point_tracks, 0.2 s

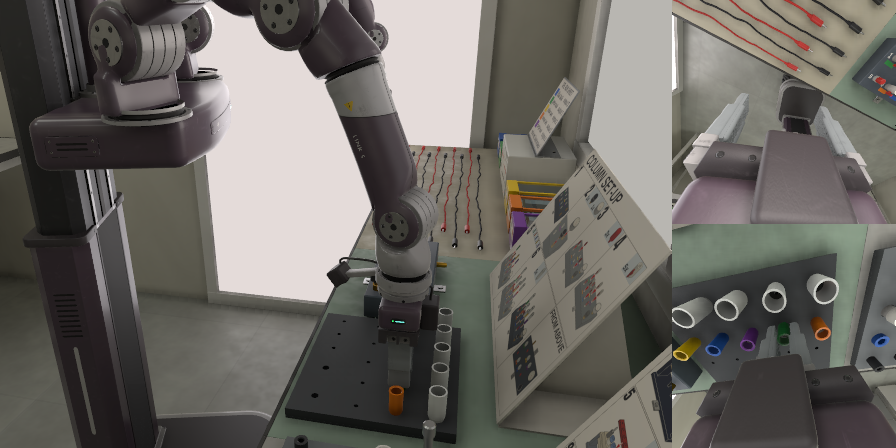R 87 199 756, 1 93 38, -22 37 -90, 18. L 77 -194 1288, 0 92 38, 6 38 -92, 94. Base. Camera 1297, -1 -92 -38
0: (402.0, 292.1, 0.710)
1: (400.9, 361.9, 0.773)
2: (397.7, 379.1, 0.738)
10: (369.5, 85.4, 1.242)
11: (371.5, 144.8, 1.235)
12: (365.8, 132.7, 1.340)
base: (0.000, 0.000, 0.000)

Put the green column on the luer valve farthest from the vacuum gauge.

0: (402.3, 292.4, 0.710)
1: (400.8, 362.8, 0.771)
2: (397.8, 378.5, 0.740)
10: (369.3, 85.4, 1.242)
11: (371.4, 144.7, 1.235)
12: (365.7, 132.7, 1.341)
